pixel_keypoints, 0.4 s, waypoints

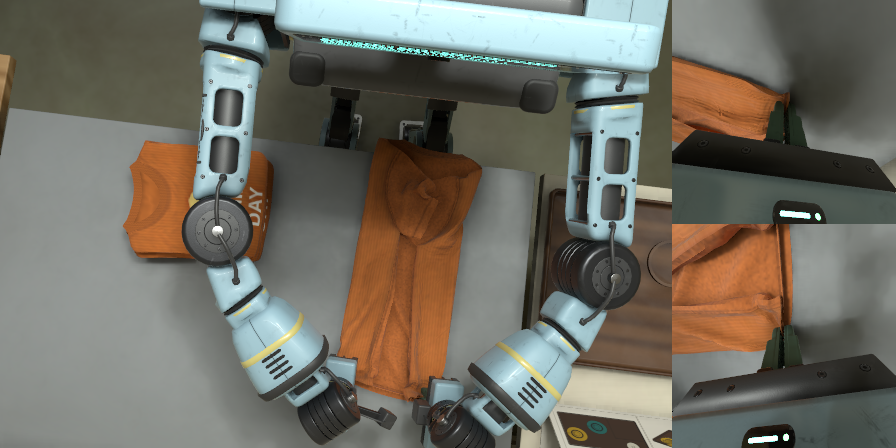R 16 271 1163, 13 -2 99, -12 99 3, 4. L 161 303 1159, -11 -4 99, -13 99 2, 4. Base. Camera 2002, 0 -11 -99

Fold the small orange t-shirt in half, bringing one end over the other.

R500752502509712502507736502 L608787502589765502592741502 B500500500
